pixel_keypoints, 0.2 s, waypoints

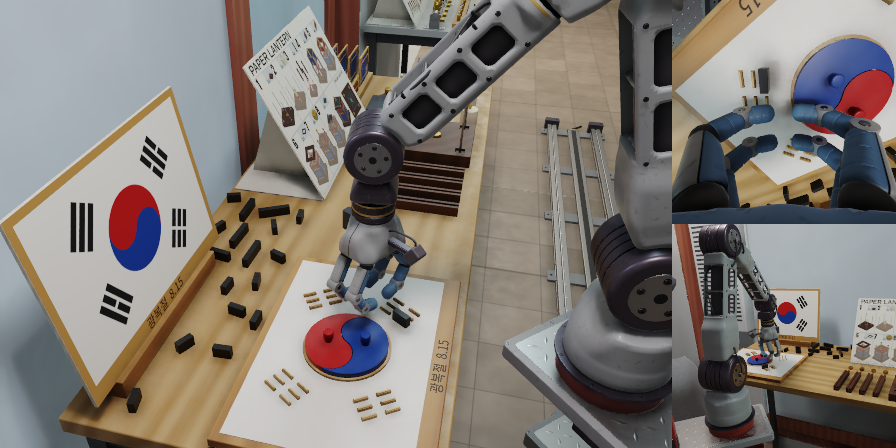R 51 109 925, 0 83 56, -72 39 -57, 17, tips 18 -17 131, 18 16 131, -18 16 130, -18 -15 130. Base. Camera 666, 0 -82 -57

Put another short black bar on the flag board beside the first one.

R498501502507590505489610500t500499500i500500500m500500500r500500500 B500500500
